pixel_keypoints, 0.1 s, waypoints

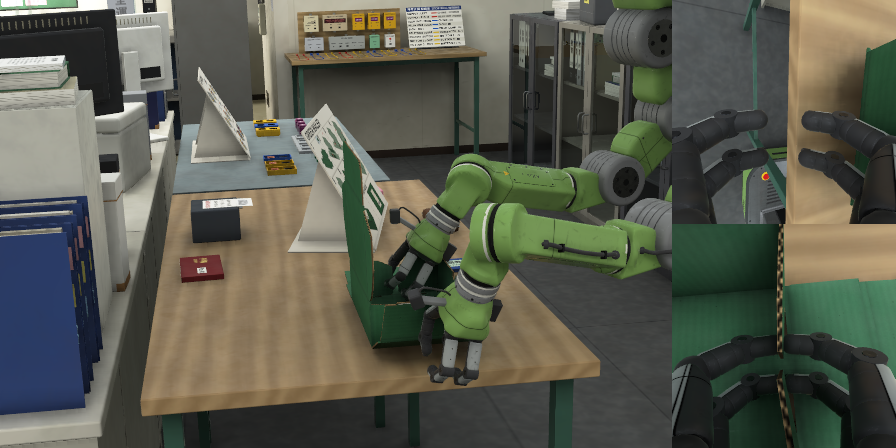R 105 126 1811, -55 82 19, -5 -26 96, 0, tips 19 -8 130, 18 6 131, -18 6 128, -18 -6 128. L 153 210 1441, -27 79 55, -12 -60 79, 26, tips 19 21 130, 18 -21 131, -18 -21 131, -18 21 131. Base. Camera 605, -4 -97 -26

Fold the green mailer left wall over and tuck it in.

R592531502558612502557607502t500513489i500477481m500478485r500523485 L624605517593673519600711516t500502500i500498500m500498500r500503500 B500500500
